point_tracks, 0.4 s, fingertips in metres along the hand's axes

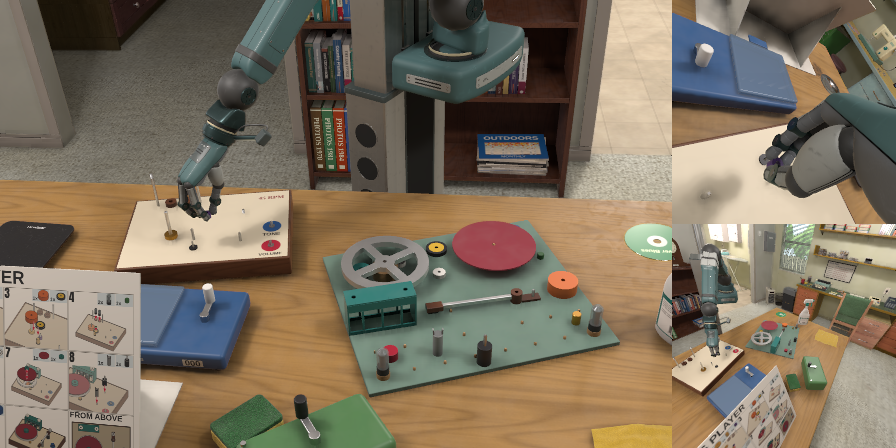R -245 -25 1476, 7 82 57, -79 39 -47, 5, tips 15 36 124, 24 55 125, 6 58 125. Base. Camera 924, -6 -82 -57
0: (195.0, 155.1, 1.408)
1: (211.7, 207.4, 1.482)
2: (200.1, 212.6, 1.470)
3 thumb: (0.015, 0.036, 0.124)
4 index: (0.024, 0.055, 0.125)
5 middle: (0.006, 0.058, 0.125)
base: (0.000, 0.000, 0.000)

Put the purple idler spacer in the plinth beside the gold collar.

0: (178.7, 164.2, 1.436)
1: (194.9, 215.7, 1.509)
2: (185.6, 219.5, 1.500)
3 thumb: (0.016, 0.044, 0.122)
4 index: (0.023, 0.050, 0.124)
5 middle: (0.006, 0.055, 0.123)
